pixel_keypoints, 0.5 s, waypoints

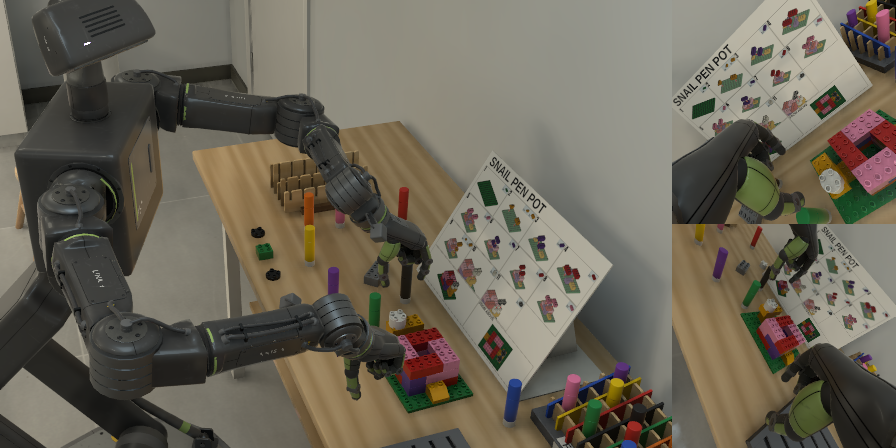R 50 254 1484, 0 84 54, 62 -42 67, 27, tips 15 18 125, 15 76 125, 7 43 74, -10 40 66, -21 39 59. L 125 98 1697, -1 84 55, -95 16 -26, 35, tips 15 -12 125, 15 -81 125, 7 -43 70, -10 -41 61, -22 -41 55. Base. Camera 1143, 2 -84 -54

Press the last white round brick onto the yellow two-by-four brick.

R532646501522745500539722500t500500500i500500500m500500500r500501499l500500500 L585396581569477580594474576t500500500i500500500m500500504r500501504l501502505 B500500500
